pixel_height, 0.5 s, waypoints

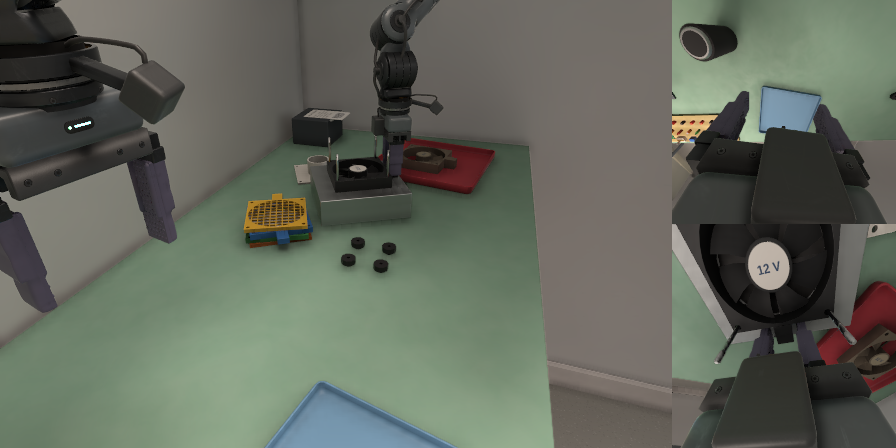R 119 368 900, 0 100 0, -16 0 99, 35. L -186 185 280, 0 100 0, 53 0 85, 94. Base. Camera 453, -1 50 87, 100 2 0

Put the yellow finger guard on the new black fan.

R386145134500475500500 L104254269 B500500500
